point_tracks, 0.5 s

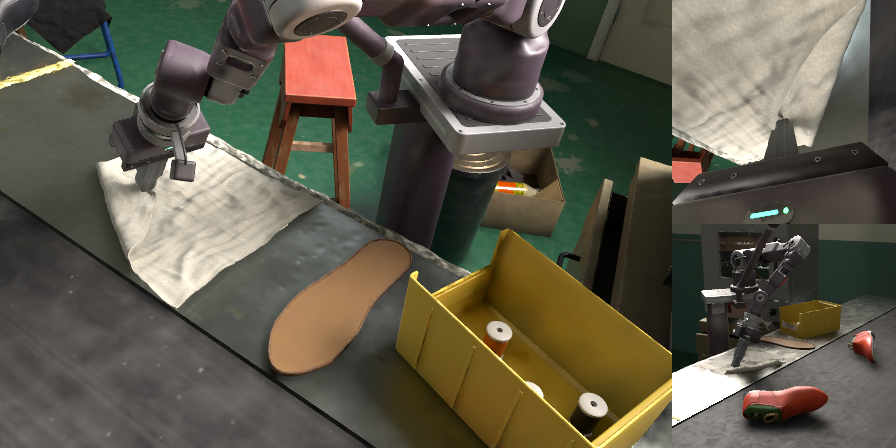R -266 -62 937, -39 41 83, -78 33 -53, 0. Camera 1380, 11 -76 -64
0: (159.4, 134.3, 0.838)
1: (151.5, 176.7, 0.942)
2: (138.2, 180.9, 0.932)

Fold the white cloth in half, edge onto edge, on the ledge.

0: (158.8, 135.3, 0.838)
1: (156.8, 175.8, 0.947)
2: (130.1, 184.0, 0.926)
